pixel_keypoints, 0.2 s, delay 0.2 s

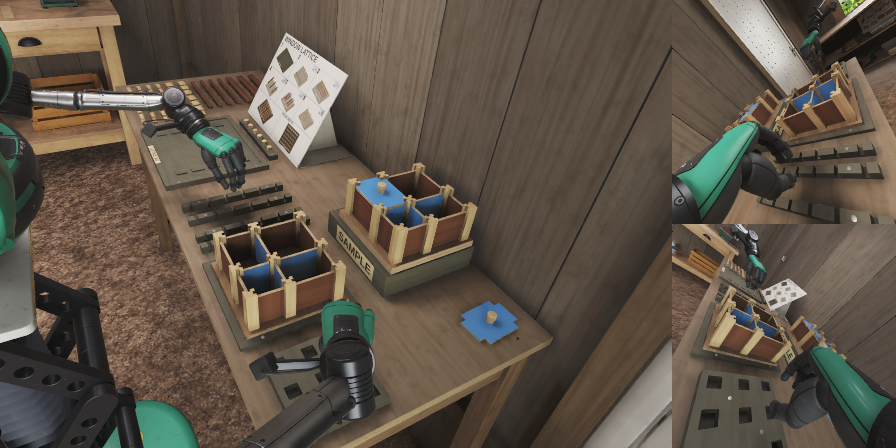R -4 188 725, -5 53 85, 3 -85 53, 19, tips 15 23 125, 15 71 125, 6 43 74, -10 41 66, -21 39 59. L -248 -93 1066, 24 86 45, -82 -7 57, 18, tips 15 -30 124, 24 -63 125, 7 -63 125, -10 -40 66, -22 -39 60. Base. Camera 703, 6 -79 -61

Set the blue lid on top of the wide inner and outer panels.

R500634500495714483497636516t500471500i506530501m499528546l500500499 L376367500390439498399440502t500499500i500501500m500500500r500500500l500500500 B500500500
